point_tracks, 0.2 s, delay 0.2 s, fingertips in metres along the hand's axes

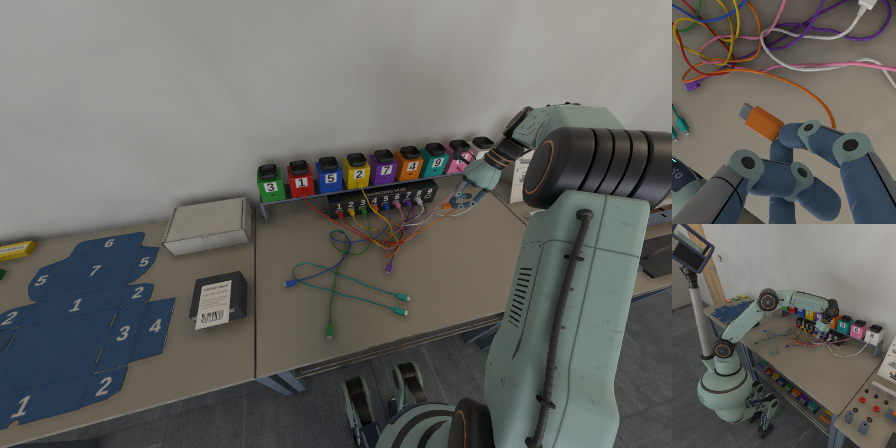R 368 -65 702, -36 65 67, 92 13 37, 11, tips 0 28 102, 6 1 144, -6 1 144. Base. Camera 644, 0 -66 -75
0: (483.1, 171.3, 0.623)
1: (448.8, 201.3, 0.697)
2: (456.0, 203.0, 0.708)
3 thumb: (0.000, 0.028, 0.102)
4 index: (0.006, 0.001, 0.144)
5 middle: (-0.006, 0.001, 0.144)
base: (0.000, 0.000, 0.000)

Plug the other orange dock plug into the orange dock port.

0: (472.6, 170.5, 0.612)
1: (438.4, 193.2, 0.712)
2: (446.2, 198.6, 0.711)
4 index: (-0.006, -0.001, 0.137)
5 middle: (0.005, 0.000, 0.138)
